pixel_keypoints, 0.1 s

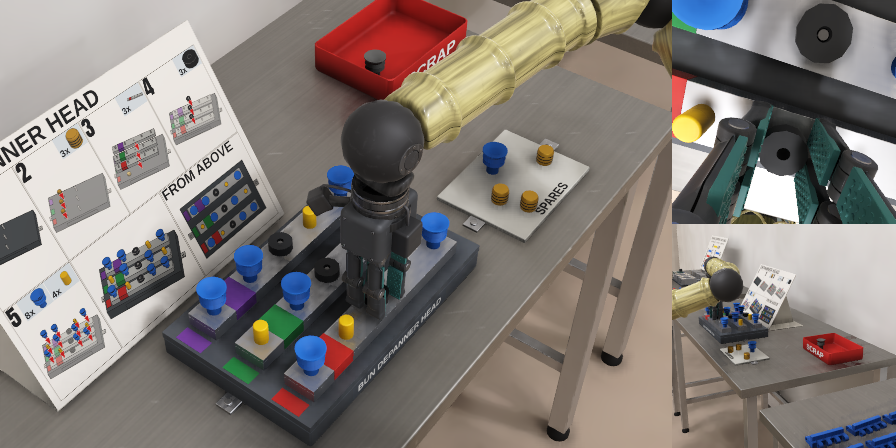R 48 78 1254, 0 71 70, 59 -56 58, 29. Base. Camera 1871, 0 -71 -70

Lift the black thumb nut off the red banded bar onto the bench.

R542486498537610499541576498 B500500500
